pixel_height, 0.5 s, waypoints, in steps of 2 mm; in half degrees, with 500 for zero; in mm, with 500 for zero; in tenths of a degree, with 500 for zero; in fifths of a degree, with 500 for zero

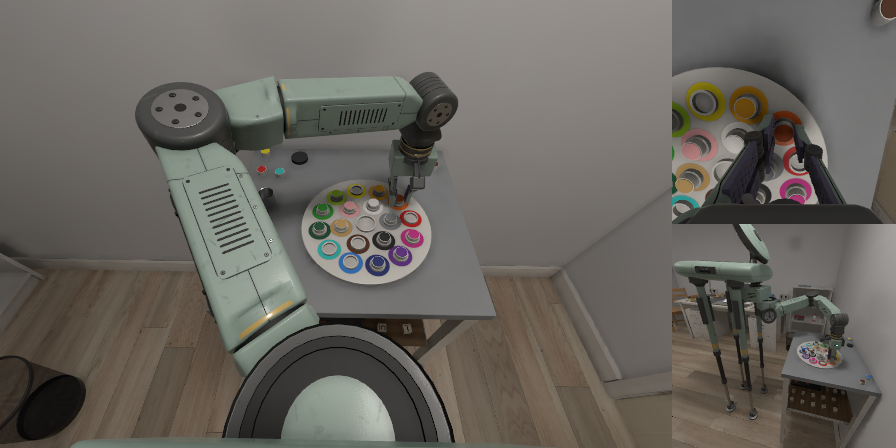R 154 485 451, 0 100 8, 100 0 -2, 24. Base. Head 1 53. Camera 1324, 0 80 60, 100 0 0

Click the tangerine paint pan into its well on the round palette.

R399194420500500500512 B500500500 E499500
